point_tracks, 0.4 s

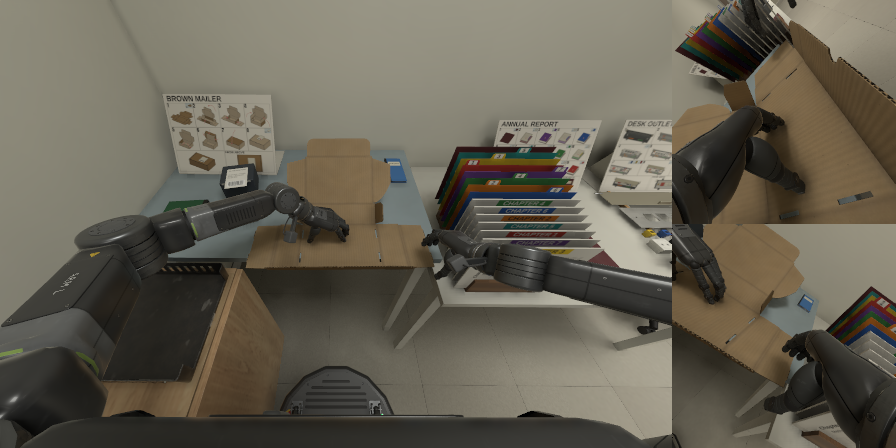R 258 92 599, -19 55 82, -9 -84 54, 80, tips 15 -1 124, 21 94 126, 4 94 126, -13 95 122, -27 93 108. L -29 48 715, 0 56 83, -100 8 -5, 96, tips 14 8 124, 21 -101 126, 2 -103 125, -13 -104 122, -28 -102 103. Base. Head 0 49. Camera 586, 0 -66 -75
0: (460.6, 234.8, 0.501)
1: (438.0, 275.4, 0.572)
2: (425.8, 241.0, 0.626)
3: (0.015, -0.001, 0.124)
4: (0.021, 0.094, 0.126)
5: (0.004, 0.094, 0.126)
6: (-0.013, 0.095, 0.122)
7: (-0.027, 0.093, 0.108)
10: (324.5, 216.1, 0.616)
11: (307.9, 239.6, 0.712)
12: (344.1, 236.7, 0.718)
13: (0.014, 0.008, 0.124)
14: (0.021, -0.101, 0.126)
15: (0.002, -0.103, 0.125)
16: (-0.013, -0.104, 0.122)
17: (-0.028, -0.102, 0.103)
base: (0.000, 0.000, 0.000)
head: (0.001, 0.851)

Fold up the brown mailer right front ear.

0: (467.1, 274.1, 0.473)
1: (439.3, 307.1, 0.554)
2: (428.6, 267.8, 0.600)
3: (0.015, 0.000, 0.124)
4: (0.021, 0.094, 0.125)
7: (-0.028, 0.096, 0.106)
10: (324.8, 218.9, 0.622)
11: (307.4, 242.0, 0.717)
12: (343.4, 239.7, 0.724)
13: (0.015, 0.008, 0.124)
14: (0.021, -0.103, 0.125)
15: (0.004, -0.103, 0.126)
17: (-0.028, -0.102, 0.104)
